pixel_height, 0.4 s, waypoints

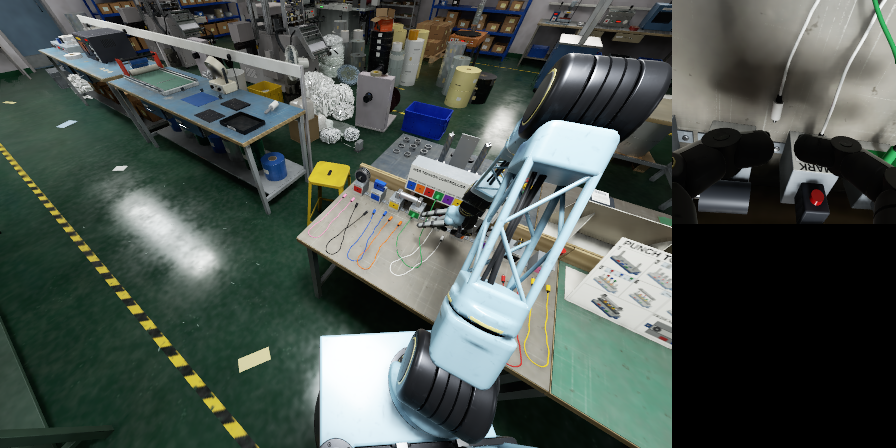R 506 788 633, 5 97 22, -90 -5 43, 14, tips 0 -20 158, 30 125 157, 0 18 160, -30 125 157. Base. Camera 902, 0 76 65, 100 0 0

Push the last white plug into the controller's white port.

R442236049500509500501t500500500i500499500m500500500r500500500 B500500500
